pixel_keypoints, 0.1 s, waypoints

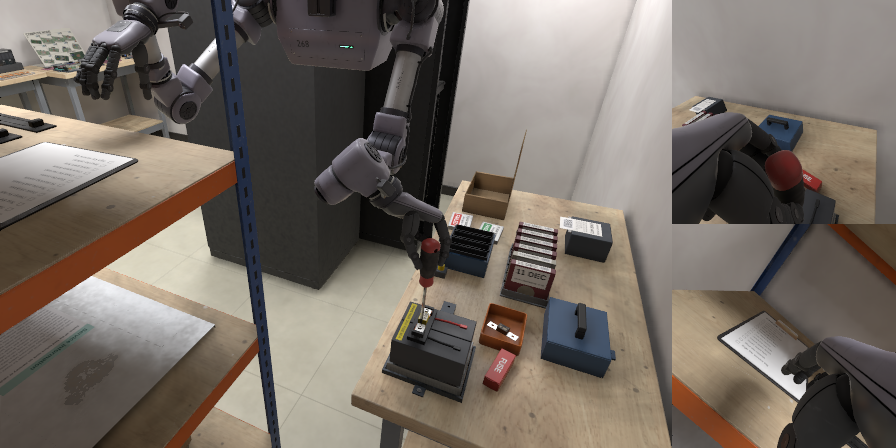R -408 -254 821, -12 95 31, -32 25 -91, 96, tips 15 -12 123, 26 105 124, 5 106 125, -16 106 122, -40 102 103. L 173 68 791, 14 99 9, -95 16 -27, 25, tips 14 -27 124, 22 -66 125, 5 -66 125, -12 -43 56, -28 -41 51. Base. Camera 755, 0 -85 -52

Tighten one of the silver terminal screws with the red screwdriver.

R288204499312305500265303500 L582462503583558506597554501t504464485i498521493m500517492r500500500l500500500 B500499500
